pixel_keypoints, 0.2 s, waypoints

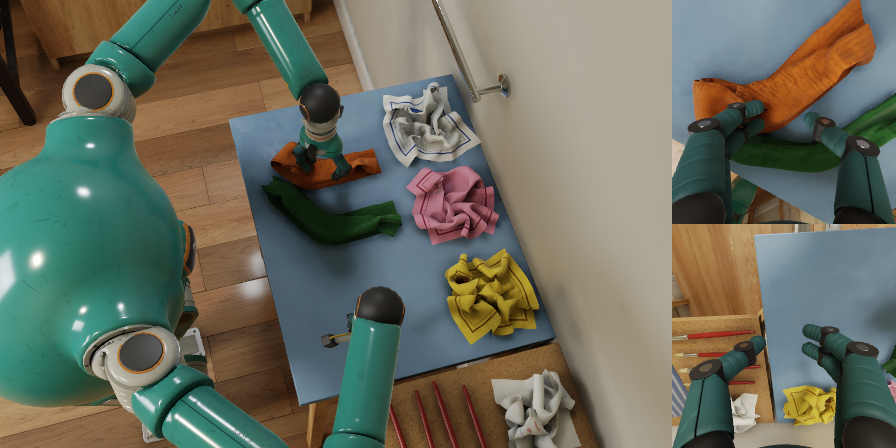R 52 223 1328, -6 41 91, -27 -89 38, 40, tips 0 -29 145, 12 28 147, -12 28 147. L -28 -115 1561, 0 43 90, 87 44 -21, 44, tips 0 31 146, 12 -30 147, -12 -30 147. Base. Camera 2180, 5 -41 -91

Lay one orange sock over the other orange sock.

R535659500533713499523661501t500499500i500501500m500500500 L482365494495419495471402494t500497500i500503500m500503500 B499500500
